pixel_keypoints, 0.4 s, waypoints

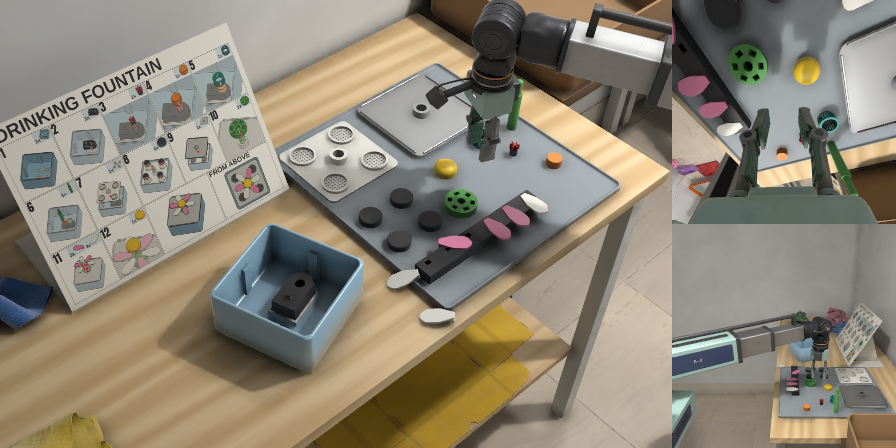R 243 -134 1537, -1 69 72, -34 -68 65, 36. Base. Camera 1109, 0 -69 -72

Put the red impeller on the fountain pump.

R689272538683369538674341536 B500500500
